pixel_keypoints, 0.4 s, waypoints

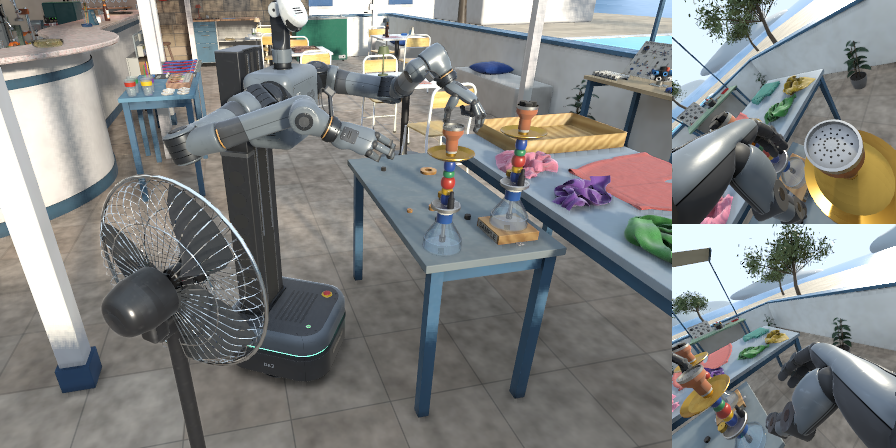R 115 -196 1228, 56 24 80, 74 30 -60, 46, tips 17 15 123, 26 78 125, 6 78 124, -13 40 67. L 390 -304 1465, 0 90 43, -94 -15 32, 72, tips 16 -3 123, 28 -91 124, 6 -92 125, -13 -41 67. Base. Camera 1492, -1 -89 -45

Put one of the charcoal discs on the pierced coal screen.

R519359500532382502554391498t500499500i500501499m500500500r500500500 L629346569610400560641401571t500500500i500500500m500500500r500500500 B500500500
